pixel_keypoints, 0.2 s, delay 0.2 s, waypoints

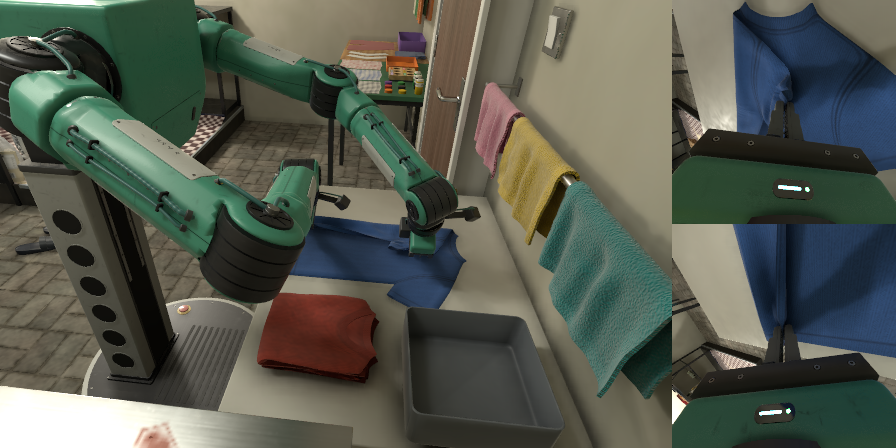R -68 -3 1000, 3 45 89, -11 89 -45, 4. L 180 53 903, 4 45 89, -10 89 -44, 3. Base. Camera 571, 3 -83 -55

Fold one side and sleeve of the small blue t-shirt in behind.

R468460500473492498472501502 L585499511577545507577527510 B500500501
